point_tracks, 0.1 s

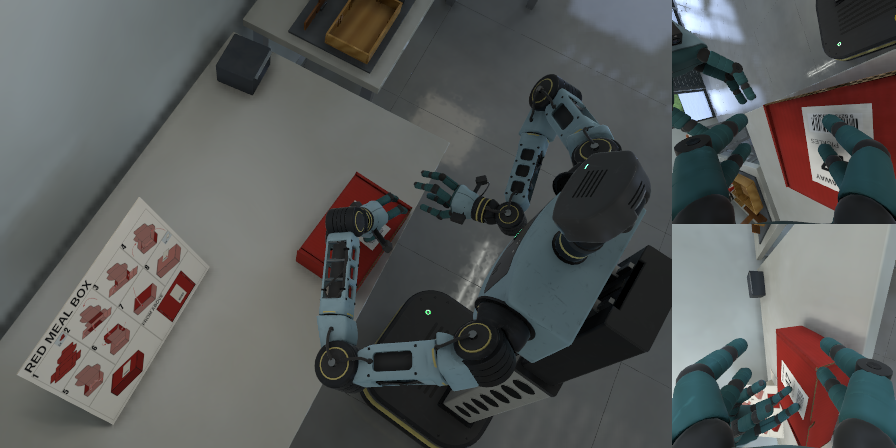R 221 -80 1636, -82 -31 47, 25 55 80, 75, tips 19 -46 131, 19 46 131, -19 45 131, -19 -45 131. L 119 -16 1608, 45 -6 89, -68 63 38, 77, tips 18 48 132, 19 -46 131, -19 -46 131, -19 48 131. Base. Camera 1594, 11 -37 -92
0: (469.8, 205.0, 1.579)
1: (422.1, 178.8, 1.598)
2: (427.5, 201.6, 1.674)
3: (0.019, -0.046, 0.131)
4: (0.019, 0.046, 0.131)
5: (-0.019, 0.045, 0.131)
6: (-0.019, -0.045, 0.131)
10: (363.9, 219.0, 1.501)
11: (370.3, 228.8, 1.626)
12: (398.6, 203.3, 1.589)
13: (0.018, 0.048, 0.132)
14: (0.019, -0.046, 0.131)
15: (-0.019, -0.046, 0.131)
16: (-0.019, 0.048, 0.131)
base: (0.000, 0.000, 0.000)

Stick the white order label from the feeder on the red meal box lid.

0: (469.9, 205.0, 1.579)
1: (422.2, 178.7, 1.597)
2: (427.7, 201.6, 1.673)
5: (-0.019, 0.046, 0.131)
6: (-0.019, -0.046, 0.131)
10: (361.6, 220.4, 1.471)
11: (368.4, 230.3, 1.597)
12: (397.5, 203.9, 1.558)
13: (0.018, 0.048, 0.131)
14: (0.019, -0.048, 0.131)
16: (-0.019, 0.049, 0.131)
